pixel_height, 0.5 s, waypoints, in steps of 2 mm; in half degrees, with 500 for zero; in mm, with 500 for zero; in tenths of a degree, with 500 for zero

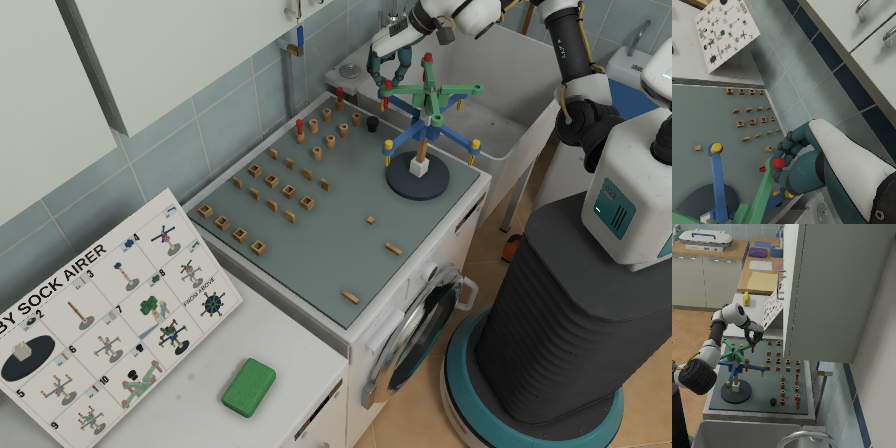R 108 743 965, 0 100 3, -100 0 -1, 9, tips 15 33 124, 24 58 125, 6 55 125, -10 43 56, -22 42 51. Base. Camera 1901, 0 79 62, 100 0 0

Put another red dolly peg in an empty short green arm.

R387075589497503498528t500488500i499513500m501517500r500498504l501497505 B500500500
